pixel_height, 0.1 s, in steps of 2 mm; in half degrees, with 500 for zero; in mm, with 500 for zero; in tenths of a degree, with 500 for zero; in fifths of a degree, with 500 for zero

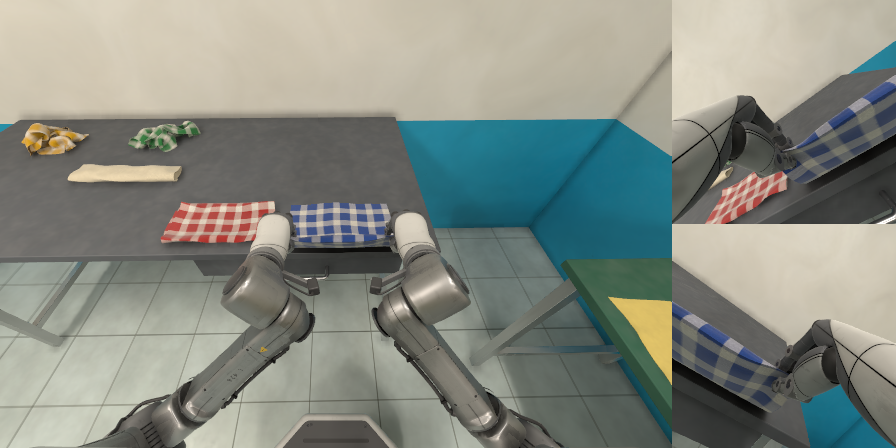R 132 481 395, -1 84 54, -1 -54 84, 0, tips 17 41 135, 27 55 136, 6 58 136, -11 52 132. L -109 482 392, -1 84 54, 1 54 -84, 0, tips 17 -41 135, 26 -55 136, 8 -58 137, -11 -52 132. Base. Head 0 48. Camera 1387, 0 74 67, 100 0 0

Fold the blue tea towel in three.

R391224458486500500500t503524490i494488494m500491496r500499500 L288225457486500500500t503474489i496516494m498511494r500500500 B500500500 E499500
